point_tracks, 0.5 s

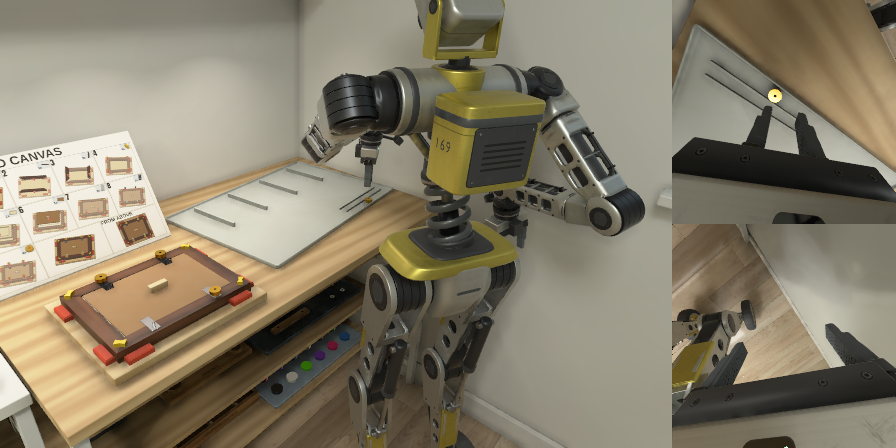R 475 77 1303, 16 85 51, 87 -37 34, 110. L 101 -137 1461, -3 89 45, -16 44 -89, 33. Base. Camera 637, 4 -89 -46
0: (505.2, 214.0, 1.242)
1: (486.4, 259.6, 1.281)
2: (520.7, 241.8, 1.325)
10: (369.8, 142.6, 1.407)
11: (366.3, 182.6, 1.437)
12: (368.0, 176.6, 1.484)
base: (0.000, 0.000, 0.000)

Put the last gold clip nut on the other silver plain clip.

0: (505.2, 214.0, 1.242)
1: (486.3, 259.6, 1.281)
2: (520.7, 241.8, 1.325)
10: (371.8, 147.6, 1.430)
11: (369.2, 186.8, 1.462)
12: (369.1, 180.4, 1.509)
